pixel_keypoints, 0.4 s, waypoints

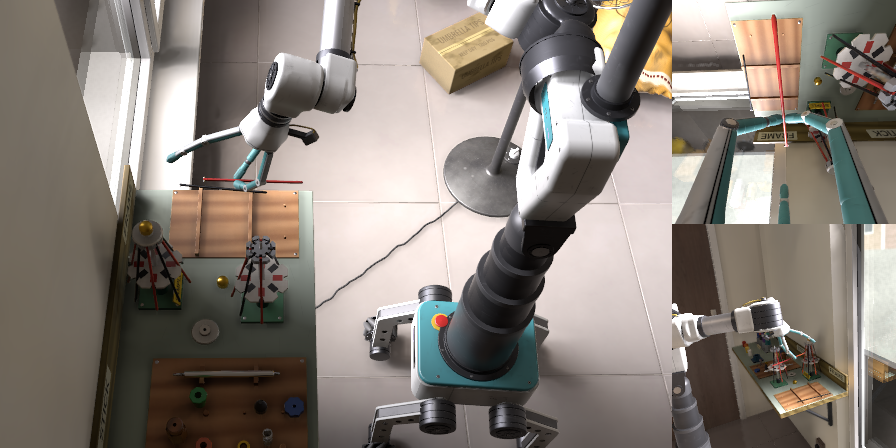R -187 -84 1552, -41 49 77, -46 62 -64, 81, tips 0 -8 200, 7 3 200, -108 63 186. Base. Camera 1493, 6 -53 -84

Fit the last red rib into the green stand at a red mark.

R462417442452451444426494450t500505499i496493497m500500500 B500500500
